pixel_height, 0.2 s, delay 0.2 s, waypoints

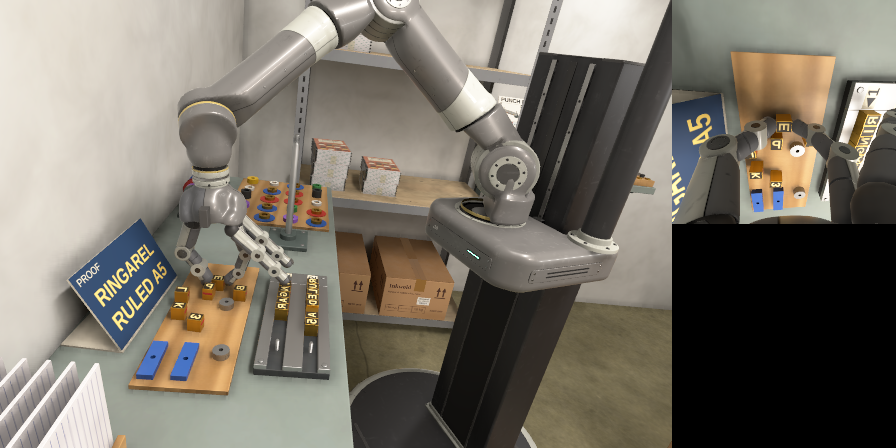R -167 422 688, 8 100 0, 100 -8 3, 19, tips 0 -22 176, 30 125 157, 0 20 178, -30 125 157. Base. Camera 463, 5 39 92, 99 -13 0

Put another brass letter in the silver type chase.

R217272041500500500483t500508497i500494505m500486494r500494505 B500500500
